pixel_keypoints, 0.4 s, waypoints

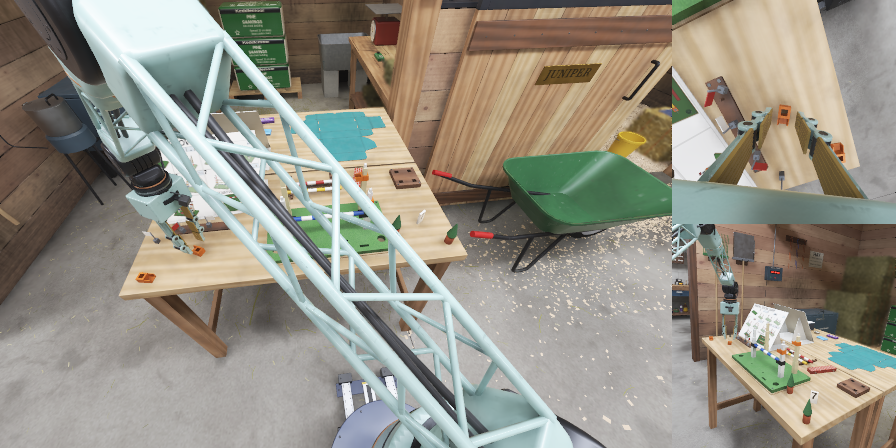R -481 57 870, 0 66 75, -37 70 -62, 47. Base. Camera 754, 0 -66 -75

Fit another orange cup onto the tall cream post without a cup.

R344498532367522528353544529 B500500500
